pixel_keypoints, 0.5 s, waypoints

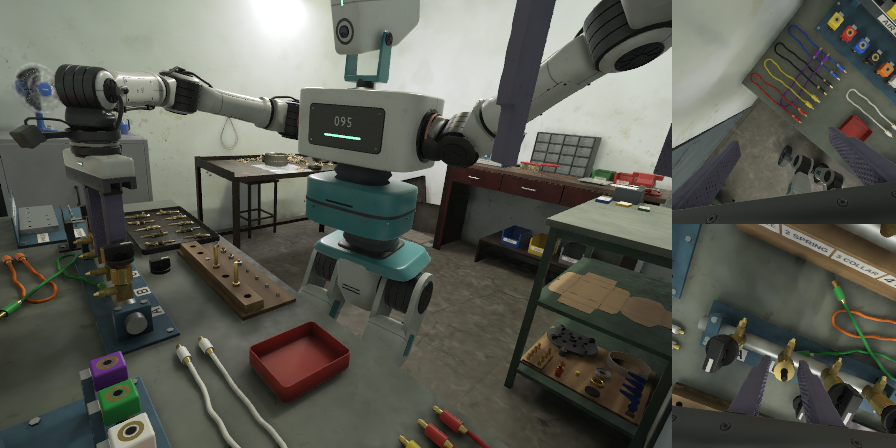R -381 47 583, -8 94 32, -82 -24 51, 40. L 205 -55 275, -8 95 32, -100 -7 -2, 128. Base. Camera 1195, 8 -94 -32

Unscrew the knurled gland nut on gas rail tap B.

R266436500260551478289531521 L807140500 B500500500
